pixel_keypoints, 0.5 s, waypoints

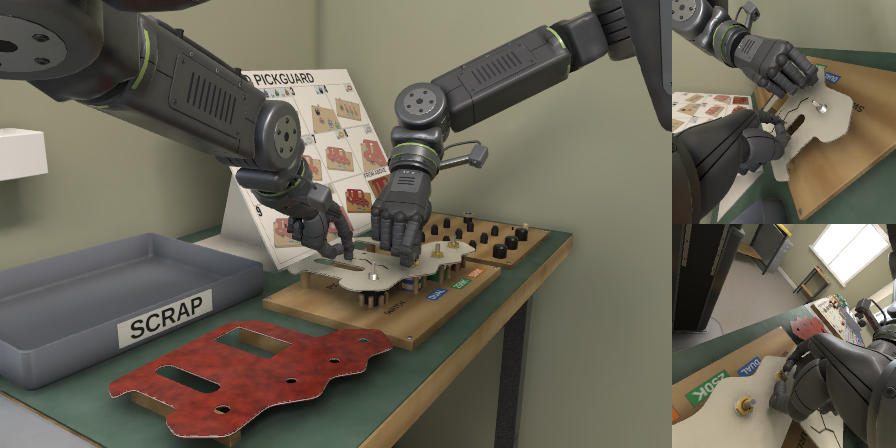R 89 51 736, -3 98 21, -33 19 -93, 6, tips 15 26 90, 15 53 90, 6 36 58, -8 34 52, -17 33 47. L -25 51 719, -8 92 39, -57 28 -77, 0, tips 28 -66 80, 25 -94 101, 5 -33 54, -8 -32 50, -19 -32 46. Base. Camera 273, 1 -96 -26

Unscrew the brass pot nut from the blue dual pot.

R581415499578559494565562511t501508497i501495498m500500501r499500500l500500500 L487439509469587498482577503t500500500i498532505m500500500r500500500l500500500 B500500500
